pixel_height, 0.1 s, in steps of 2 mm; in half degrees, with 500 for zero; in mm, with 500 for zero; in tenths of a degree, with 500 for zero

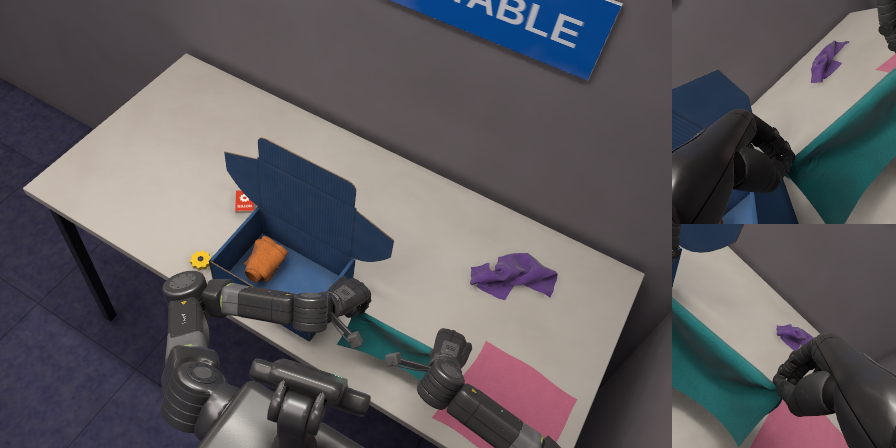R 287 1345 635, 8 98 20, 36 -22 91, 0, tips 16 52 119, 21 57 125, 4 55 124, -12 52 122, -28 54 109. L 106 1345 741, 15 98 16, -65 22 -73, 0, tips 15 -52 119, 21 -56 125, 4 -53 124, -12 -51 122, -27 -52 109. Base. Camera 2297, 3 81 59, 100 -4 0

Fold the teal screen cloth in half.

R437358478489500504501t503515491i499483493m500495498r500500500l500500500 L354313478492500509500t503484492i499517492m501506497r500499500l500500500 B500500500
